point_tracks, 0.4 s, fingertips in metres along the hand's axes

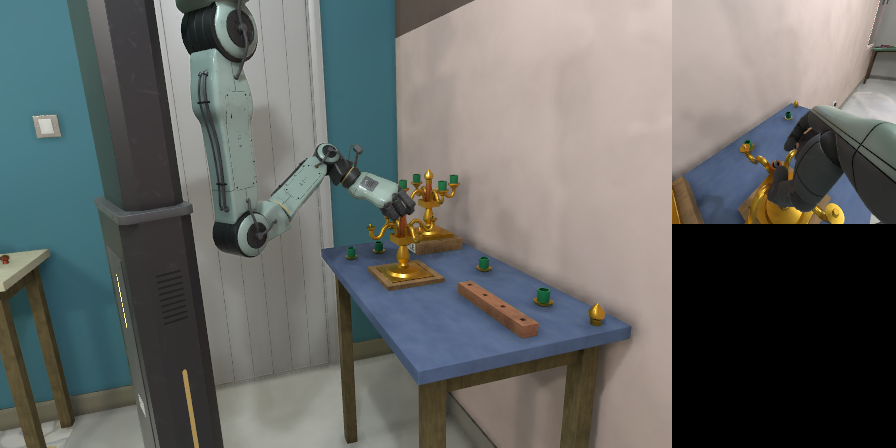R 183 -30 1198, 54 62 57, 63 15 -76, 16, tips 23 31 129, 23 81 131, 8 52 87, -13 50 77. Base. Camera 470, -5 -97 -25
0: (379.3, 183.9, 1.130)
1: (395.2, 211.5, 1.212)
2: (404.7, 213.2, 1.185)
3 thumb: (0.023, 0.031, 0.129)
4 index: (0.023, 0.081, 0.131)
5 middle: (0.008, 0.052, 0.087)
6 ring: (-0.013, 0.050, 0.077)
base: (0.000, 0.000, 0.000)

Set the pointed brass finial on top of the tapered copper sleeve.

0: (401.9, 171.9, 1.122)
1: (411.7, 204.7, 1.201)
2: (422.2, 206.1, 1.175)
3 thumb: (0.022, 0.032, 0.128)
5 middle: (0.008, 0.053, 0.090)
6 ring: (-0.014, 0.048, 0.080)
